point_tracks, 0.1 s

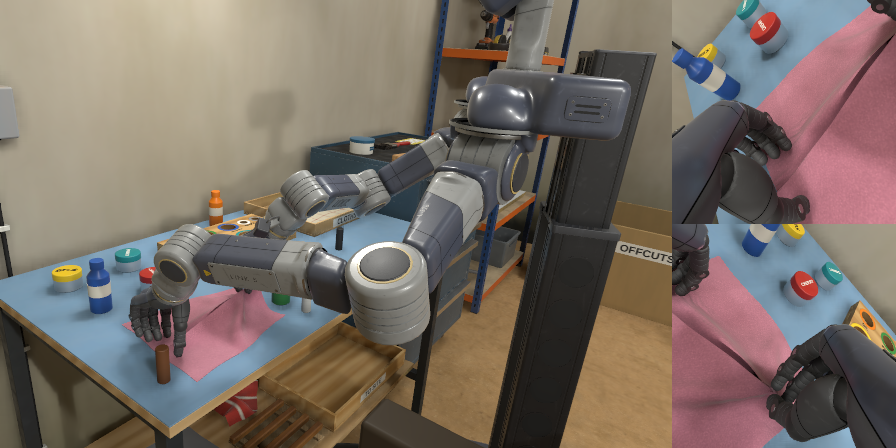R -182 124 951, -7 94 34, -93 -19 33, 0, tips 18 37 122, 21 56 124, 4 46 125, -12 47 121, -28 88 110. L -288 201 832, -8 94 33, 64 30 -71, 47, tips 15 -14 125, 21 -76 126, 4 -76 125, -12 -75 122, -27 -78 109. Base. Camera 501, 7 -94 -33
0: (244.0, 229.1, 0.911)
1: (247.9, 286.5, 0.948)
2: (239.3, 284.1, 0.955)
3: (0.018, 0.037, 0.122)
4: (0.021, 0.056, 0.124)
5: (0.004, 0.046, 0.125)
6: (-0.012, 0.047, 0.121)
7: (-0.028, 0.088, 0.110)
10: (166.9, 276.4, 0.792)
11: (177.4, 347.9, 0.808)
12: (162.2, 329.6, 0.856)
13: (0.015, -0.014, 0.125)
14: (0.021, -0.076, 0.126)
15: (0.004, -0.076, 0.125)
16: (-0.012, -0.075, 0.122)
17: (-0.027, -0.078, 0.109)
base: (0.000, 0.000, 0.000)

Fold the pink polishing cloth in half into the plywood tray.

0: (243.6, 229.2, 0.911)
1: (247.6, 286.6, 0.948)
2: (238.9, 284.3, 0.955)
3: (0.017, 0.044, 0.120)
4: (0.021, 0.055, 0.122)
5: (0.004, 0.042, 0.123)
7: (-0.028, 0.089, 0.109)
10: (166.9, 278.7, 0.793)
11: (175.6, 347.8, 0.815)
12: (164.1, 333.8, 0.851)
13: (0.015, -0.015, 0.125)
14: (0.021, -0.070, 0.126)
15: (0.004, -0.071, 0.125)
16: (-0.012, -0.069, 0.122)
17: (-0.027, -0.075, 0.109)
